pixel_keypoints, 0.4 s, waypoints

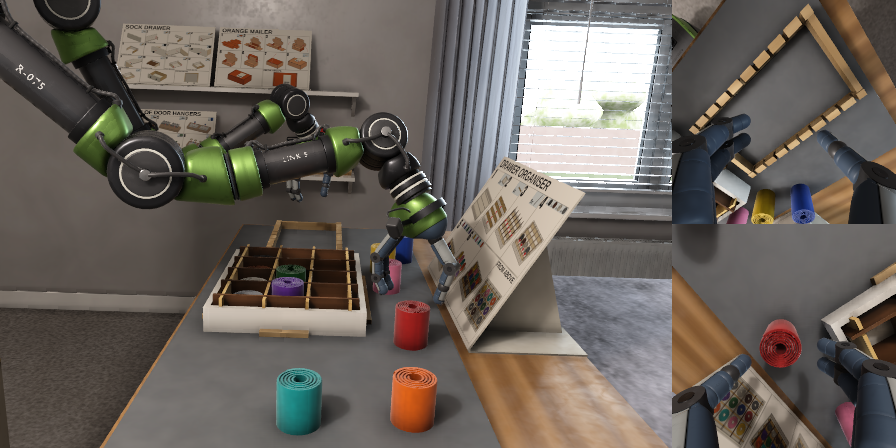R 119 102 918, -5 97 24, -87 -15 46, 72, tips 0 -45 145, 12 44 147, -12 44 146. L -64 -78 1463, -3 97 24, 73 -14 67, 72, tips 0 45 146, 12 -44 147, -12 -44 147. Base. Camera 415, 4 -97 -24

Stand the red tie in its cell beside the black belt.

R582490497606609497549590499t500500500i500500500m500500500 L475381500488449502458455498t500500500i500500500m500500500 B500500500
